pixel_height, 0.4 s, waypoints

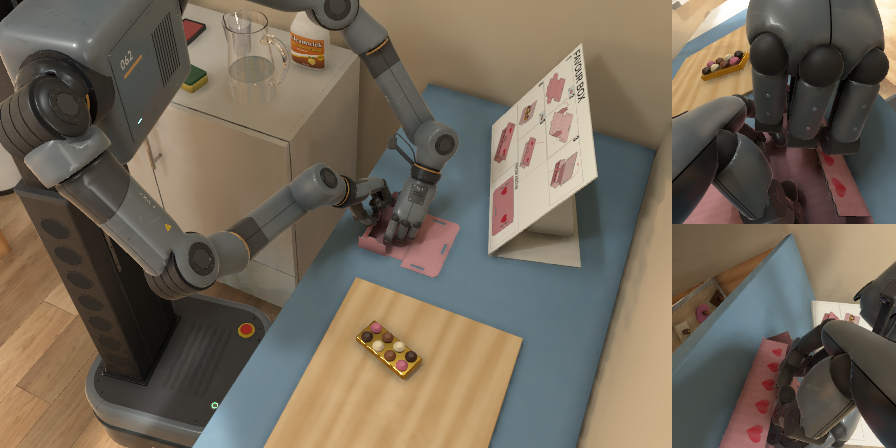R 96 1101 973, 48 86 -17, 50 -10 86, 0, tips 17 38 106, 24 50 108, 6 44 69, -13 42 61. L 132 1135 964, -18 98 5, 28 0 96, 23, tips 16 -19 108, 26 -73 109, 6 -44 75, -13 -40 66. Base. Camera 1136, 0 76 66, 100 0 0

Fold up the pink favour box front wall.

R383225013497506494500t501501500i500498500m500500497r500500497 L394231000500500500501t502500501i500500500m500500500r500500500 B500500500
